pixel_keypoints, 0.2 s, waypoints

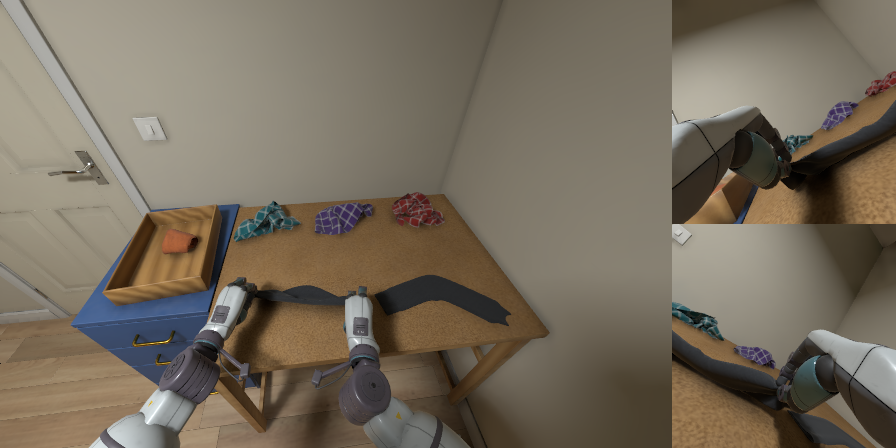R 56 227 717, 7 6 100, 6 -100 5, 0, tips 21 53 151, 29 69 154, 6 66 152. L -252 209 739, 6 5 100, -8 100 -5, 0, tips 21 -53 151, 29 -69 154, 6 -65 153. Base. Head -6 41. Camera 1505, 0 -75 -66

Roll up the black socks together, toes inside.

R519640501t503519492i500485494m500496498 L391623501t503482492i500515494m500503498 B500500500
